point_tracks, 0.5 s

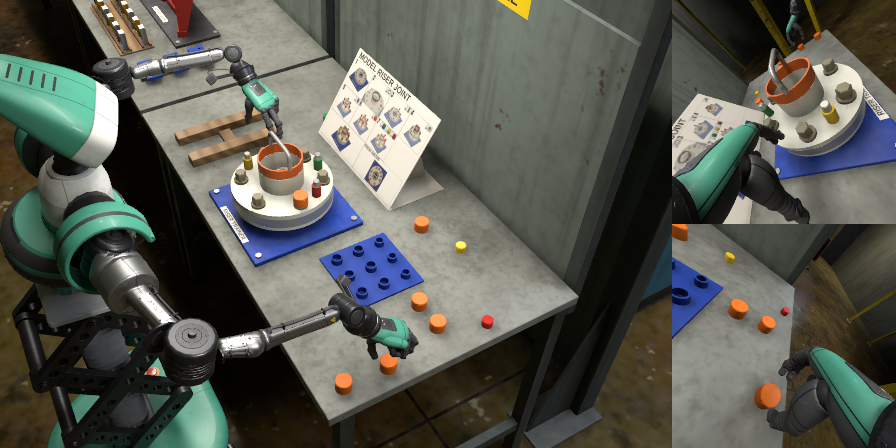R 119 287 1618, 0 73 69, 97 -17 18, 51, tips 15 14 124, 23 79 125, 6 80 125, -10 40 66, -21 39 60. L -212 -274 2060, 2 73 68, -74 -44 50, 96, tips 15 12 123, 23 -106 124, 7 -106 125, -10 -40 66, -22 -39 60. Base. Camera 2220, -1 -72 -70
0: (390.8, 316.7, 1.535)
1: (373.0, 353.9, 1.611)
2: (403.0, 347.5, 1.624)
3: (0.015, 0.014, 0.124)
4: (0.023, 0.079, 0.125)
5: (0.006, 0.080, 0.125)
6: (-0.010, 0.040, 0.066)
7: (-0.021, 0.039, 0.060)
10: (256.9, 91.4, 1.978)
11: (247.3, 119.8, 2.089)
12: (275.1, 135.0, 2.031)
13: (0.015, 0.012, 0.123)
14: (0.023, -0.106, 0.124)
15: (0.007, -0.106, 0.125)
16: (-0.010, -0.040, 0.066)
17: (-0.022, -0.039, 0.060)
base: (0.000, 0.000, 0.000)

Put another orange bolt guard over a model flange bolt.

0: (390.7, 320.1, 1.544)
1: (373.2, 356.7, 1.620)
2: (402.8, 350.1, 1.633)
5: (0.006, 0.081, 0.125)
6: (-0.010, 0.041, 0.066)
13: (0.016, 0.012, 0.123)
14: (0.024, -0.106, 0.124)
15: (0.007, -0.107, 0.125)
17: (-0.021, -0.039, 0.060)
